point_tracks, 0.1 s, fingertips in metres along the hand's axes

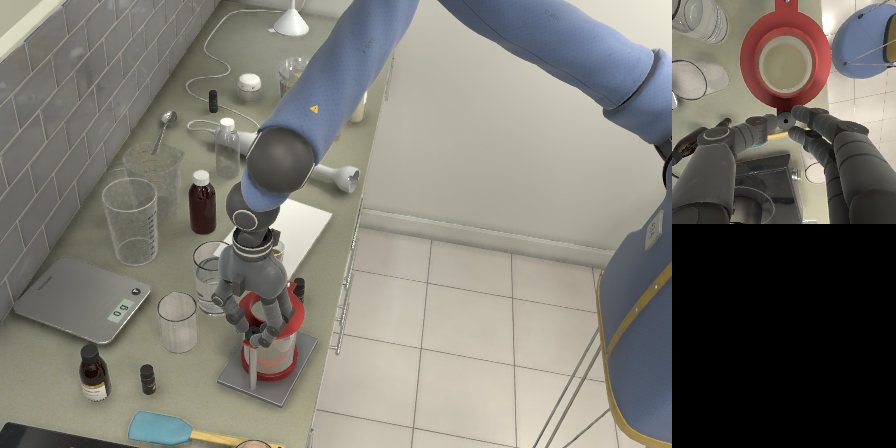R -139 171 1209, -8 75 65, 90 33 -27, 14, tips 0 -19 176, 15 19 178, -15 17 178. Base. Camera 2022, 8 -75 -66
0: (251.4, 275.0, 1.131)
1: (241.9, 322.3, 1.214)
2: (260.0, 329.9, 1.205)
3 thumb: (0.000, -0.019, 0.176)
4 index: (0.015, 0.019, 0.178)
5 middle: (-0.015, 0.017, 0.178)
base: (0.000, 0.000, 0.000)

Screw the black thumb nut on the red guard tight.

0: (252.3, 276.5, 1.135)
1: (247.9, 323.7, 1.218)
2: (255.2, 331.1, 1.208)
3 thumb: (0.000, -0.014, 0.175)
4 index: (0.015, 0.015, 0.177)
5 middle: (-0.015, 0.014, 0.177)
